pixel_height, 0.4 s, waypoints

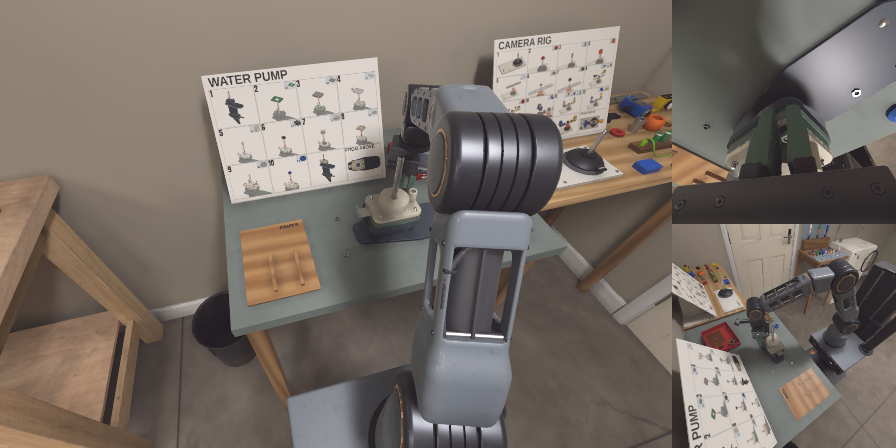R 161 492 561, -2 100 -3, 97 1 -25, 9. Base. Head -14 49. Camera 590, 0 75 66, 100 0 0

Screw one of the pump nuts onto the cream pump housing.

R406182098499523500491
